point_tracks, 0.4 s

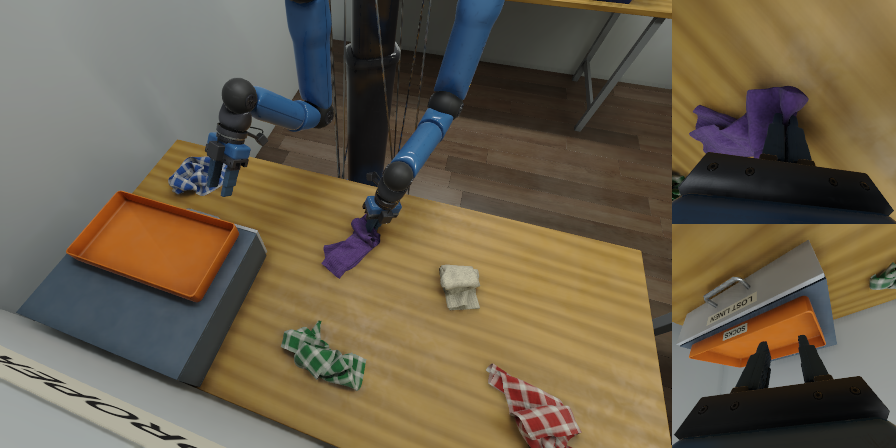R -288 -92 818, -34 85 41, 80 49 -35, 40. L 110 8 1013, -21 58 79, 95 -6 30, 7. Base. Camera 885, -4 -54 -84
0: (229.0, 139.8, 0.769)
1: (210.9, 180.4, 0.829)
2: (227.3, 191.3, 0.808)
10: (383.7, 200.9, 0.918)
11: (374.9, 225.2, 1.017)
12: (366.7, 225.8, 1.009)
base: (0.000, 0.000, 0.000)

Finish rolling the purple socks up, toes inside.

0: (229.0, 140.0, 0.769)
1: (210.9, 180.6, 0.829)
2: (227.3, 191.5, 0.808)
10: (379.1, 196.7, 0.899)
11: (375.2, 221.0, 1.001)
12: (367.3, 222.7, 0.994)
